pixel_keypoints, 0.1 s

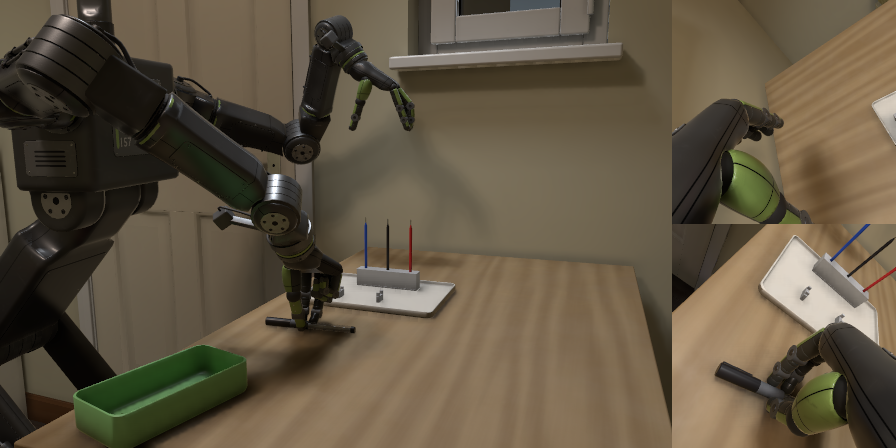R -48 149 922, 1 99 17, 41 -16 90, 8, tips 15 34 124, 24 56 126, 6 57 125, -10 43 56, -22 42 51. L 94 -211 1252, 1 99 17, -96 -3 27, 96, tips 15 12 123, 21 -106 124, 4 -106 125, -13 -107 122, -28 -104 102. Base. Camera 317, -2 -99 -17

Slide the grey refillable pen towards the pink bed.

R451530489449646493455640486t502510497i499494498m500497499r500500500l501499501 L543265500516352500570351500 B500500500
